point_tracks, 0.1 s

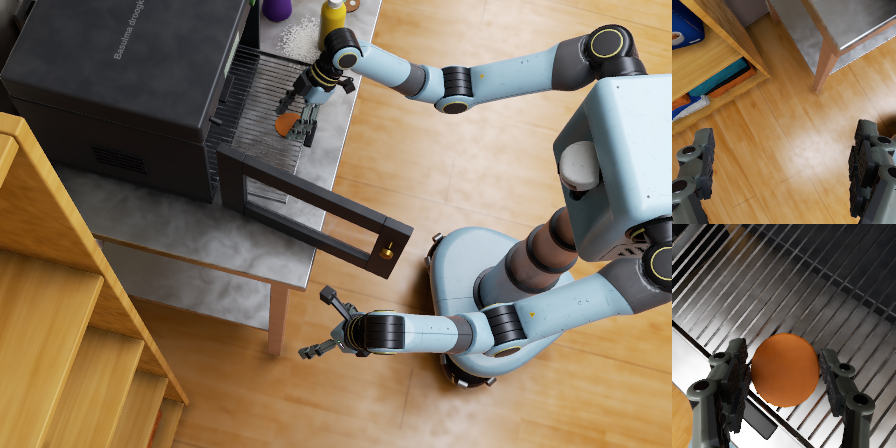R -108 -225 1693, -54 59 61, -46 -81 37, 61. L -24 220 1520, -47 13 87, 69 -56 46, 104. Camera 2580, 9 -36 -93
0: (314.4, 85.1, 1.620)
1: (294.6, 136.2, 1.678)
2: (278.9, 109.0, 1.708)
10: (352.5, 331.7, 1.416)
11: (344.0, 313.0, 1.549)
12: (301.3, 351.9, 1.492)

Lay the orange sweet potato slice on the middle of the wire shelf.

0: (323.2, 88.0, 1.621)
1: (303.2, 138.6, 1.680)
2: (287.8, 112.4, 1.709)
10: (352.7, 331.8, 1.416)
11: (344.2, 313.1, 1.549)
12: (301.5, 352.0, 1.492)
